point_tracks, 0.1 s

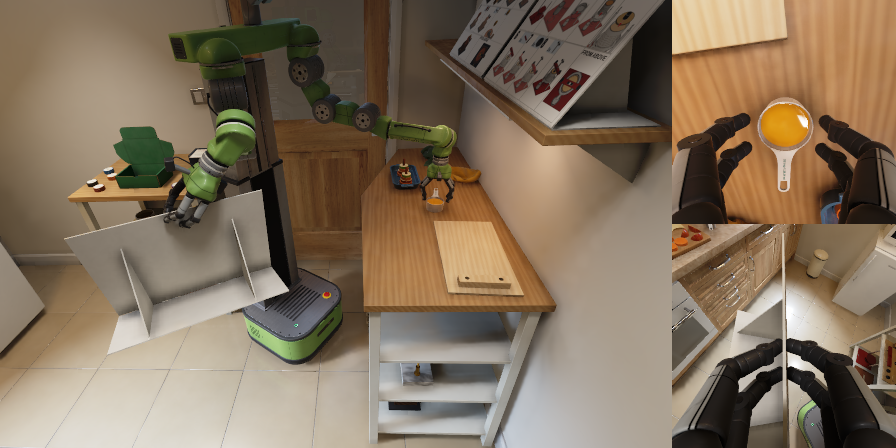R -369 -12 828, -63 72 28, -44 -63 64, 0, tips 18 -5 145, 18 8 146, -18 8 146, -18 -5 146. L 414 -115 1483, 5 83 55, -96 -10 24, 76, tips 19 46 147, 18 -46 147, -18 -46 147, -18 47 147. Base. Camera 1662, -5 -83 -55
0: (202.2, 178.4, 0.794)
1: (175.5, 220.6, 0.821)
2: (174.2, 215.2, 0.834)
3: (0.018, -0.005, 0.145)
4: (0.018, 0.008, 0.146)
5: (-0.018, 0.008, 0.146)
6: (-0.018, -0.005, 0.146)
10: (438.4, 168.6, 1.417)
11: (423.3, 194.3, 1.495)
12: (447.4, 196.2, 1.472)
13: (0.019, 0.046, 0.147)
14: (0.018, -0.046, 0.147)
15: (-0.018, -0.046, 0.147)
16: (-0.018, 0.047, 0.147)
base: (0.000, 0.000, 0.000)

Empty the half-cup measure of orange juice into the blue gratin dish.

0: (202.4, 178.0, 0.794)
1: (175.5, 220.2, 0.821)
2: (174.2, 214.8, 0.834)
3: (0.019, 0.009, 0.138)
4: (0.018, -0.014, 0.134)
5: (-0.018, -0.015, 0.133)
6: (-0.018, 0.014, 0.136)
10: (437.2, 173.1, 1.427)
11: (422.3, 198.3, 1.505)
12: (446.3, 200.4, 1.481)
13: (0.019, 0.047, 0.147)
